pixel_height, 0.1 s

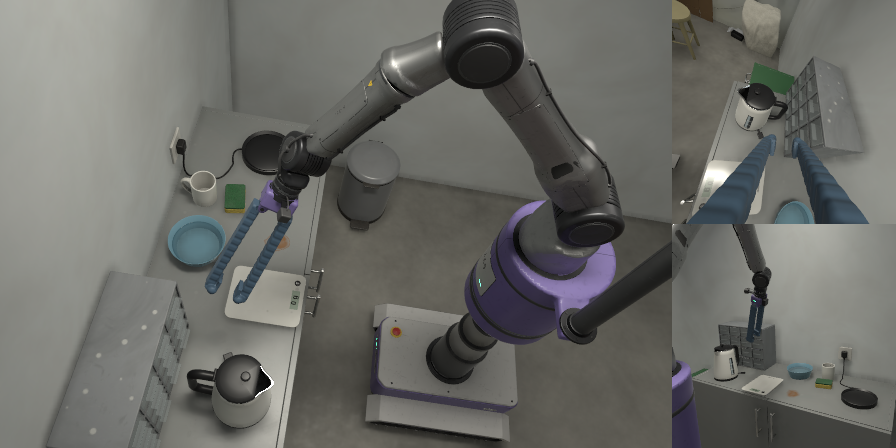R -104 1263 566, -39 84 -39, -92 -35 17, 42. Camera 1549, 11 85 52, 99 -13 0

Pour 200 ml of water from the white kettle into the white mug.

R222300260477504491495
